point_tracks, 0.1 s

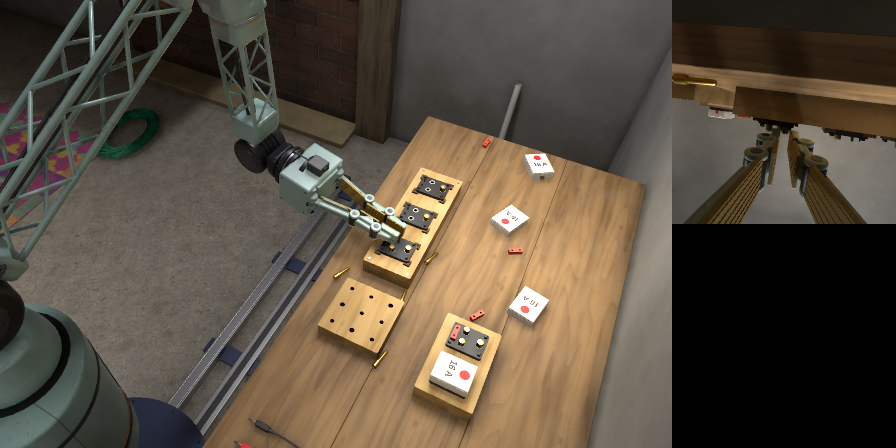R 109 11 1075, 80 52 -29, 59 -61 53, 14. Base. Camera 886, 0 -66 -75
0: (341.2, 197.8, 1.110)
1: (385.7, 233.9, 1.066)
2: (394.9, 223.3, 1.084)
base: (0.000, 0.000, 0.000)

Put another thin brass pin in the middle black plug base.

0: (341.6, 195.6, 1.106)
1: (384.5, 233.6, 1.059)
2: (396.5, 220.0, 1.082)
